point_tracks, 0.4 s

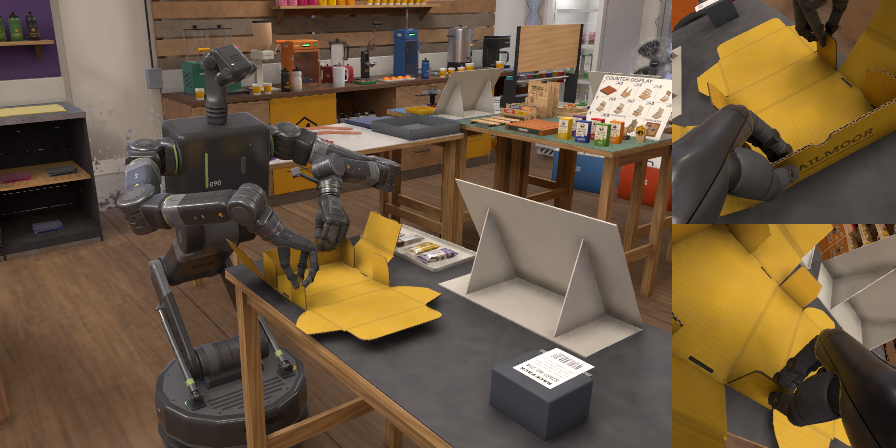R -81 132 1405, 12 99 12, 88 -16 44, 0, tips 16 37 124, 24 49 125, 5 51 124, -12 46 119, -28 49 109. L -42 60 1634, -28 94 19, -45 -30 84, 0, tips 16 -39 124, 22 -51 125, 6 -51 125, -12 -49 121, -27 -49 109. Base. Camera 643, -2 -95 -32
0: (292.7, 229.2, 1.390)
1: (295.5, 282.0, 1.401)
2: (303.5, 280.2, 1.409)
3: (0.016, 0.037, 0.124)
4: (0.024, 0.049, 0.125)
5: (0.005, 0.051, 0.124)
6: (-0.012, 0.046, 0.119)
7: (-0.028, 0.049, 0.109)
10: (331.7, 202.8, 1.611)
11: (317.5, 244.6, 1.643)
12: (320.7, 247.1, 1.626)
13: (0.016, -0.039, 0.124)
14: (0.022, -0.051, 0.125)
15: (0.006, -0.051, 0.125)
16: (-0.012, -0.049, 0.121)
17: (-0.027, -0.049, 0.109)
base: (0.000, 0.000, 0.000)

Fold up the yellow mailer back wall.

0: (277.0, 222.8, 1.450)
1: (286.1, 273.2, 1.431)
2: (293.8, 271.4, 1.440)
3: (0.016, 0.061, 0.114)
4: (0.020, 0.034, 0.118)
5: (0.005, 0.048, 0.123)
10: (331.5, 205.3, 1.613)
11: (317.5, 246.9, 1.645)
12: (320.8, 249.5, 1.628)
13: (0.020, -0.076, 0.104)
14: (0.020, -0.031, 0.115)
15: (0.005, -0.042, 0.120)
16: (-0.011, -0.041, 0.117)
17: (-0.026, -0.047, 0.109)
